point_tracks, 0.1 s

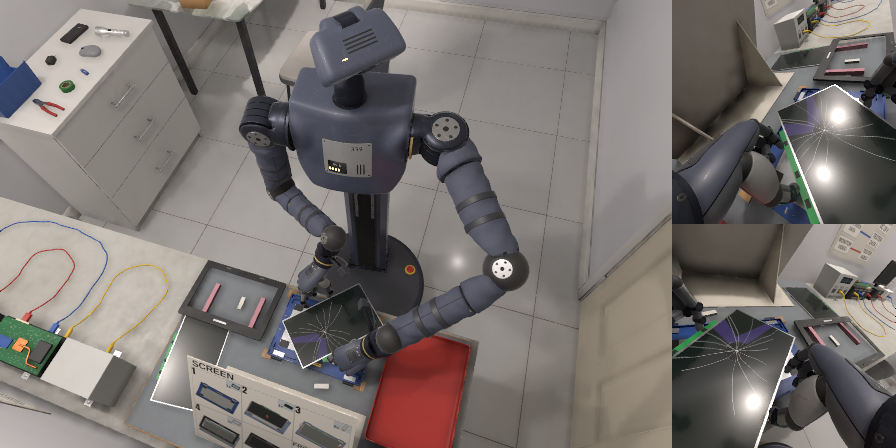R -53 230 1311, 21 71 67, -90 41 -15, 36, tips 12 12 124, 13 83 125, 6 43 75, -10 40 66, -20 35 60. L 25 360 1221, -4 29 96, 89 -42 16, 37, tips 12 -11 124, 13 -83 125, 6 -43 74, -10 -40 66, -20 -35 61. Base. Camera 1283, -8 -52 -85
0: (307.2, 274.3, 1.230)
1: (325.9, 295.5, 1.315)
2: (309.0, 303.8, 1.307)
3: (0.012, 0.012, 0.124)
4: (0.013, 0.083, 0.125)
5: (0.006, 0.043, 0.075)
6: (-0.010, 0.040, 0.066)
7: (-0.020, 0.035, 0.060)
10: (346.4, 351.6, 1.106)
11: (352.8, 347.1, 1.225)
12: (334.7, 356.6, 1.216)
13: (0.012, -0.011, 0.124)
14: (0.013, -0.083, 0.125)
15: (0.006, -0.043, 0.074)
16: (-0.010, -0.040, 0.066)
17: (-0.020, -0.035, 0.061)
base: (0.000, 0.000, 0.000)

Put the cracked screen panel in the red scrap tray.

0: (312.6, 280.6, 1.209)
1: (331.9, 300.7, 1.295)
2: (315.3, 310.6, 1.283)
3: (0.017, 0.011, 0.124)
4: (0.015, 0.083, 0.125)
7: (-0.019, 0.034, 0.060)
10: (358.7, 354.9, 1.092)
11: (362.7, 349.4, 1.213)
12: (345.3, 360.4, 1.202)
13: (0.016, -0.011, 0.124)
14: (0.015, -0.083, 0.125)
16: (-0.011, -0.040, 0.066)
17: (-0.019, -0.035, 0.061)
